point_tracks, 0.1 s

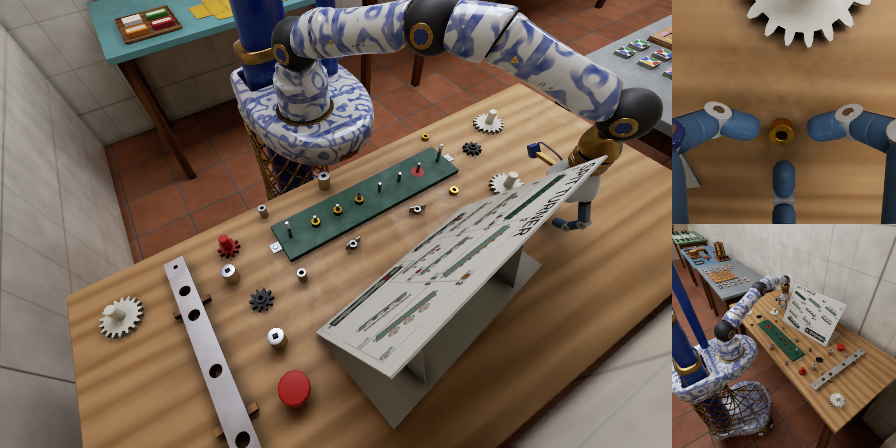R 442 -19 675, 5 57 82, 100 -5 -2, 39, tips 0 -28 133, 23 13 132, -24 14 133. Base. Camera 1423, -5 -57 -82
0: (575.1, 175.2, 0.576)
1: (528.6, 214.8, 0.676)
2: (556.6, 213.5, 0.675)
3: (0.000, -0.028, 0.133)
4: (0.023, 0.013, 0.132)
5: (-0.024, 0.014, 0.133)
base: (0.000, 0.000, 0.000)

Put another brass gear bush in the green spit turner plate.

0: (572.9, 178.4, 0.581)
1: (528.9, 217.2, 0.680)
2: (553.0, 216.0, 0.679)
3: (0.000, -0.022, 0.133)
4: (0.019, 0.011, 0.132)
5: (-0.020, 0.012, 0.133)
